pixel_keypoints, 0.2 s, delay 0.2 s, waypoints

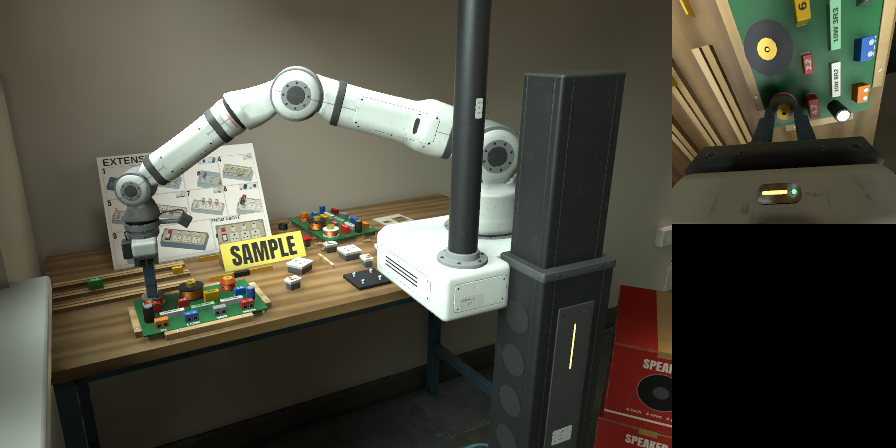R -392 138 1198, 4 95 31, 31 29 -91, 28. Base. Camera 544, -2 -95 -31

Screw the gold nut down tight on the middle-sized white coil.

R308516500311590496322600504
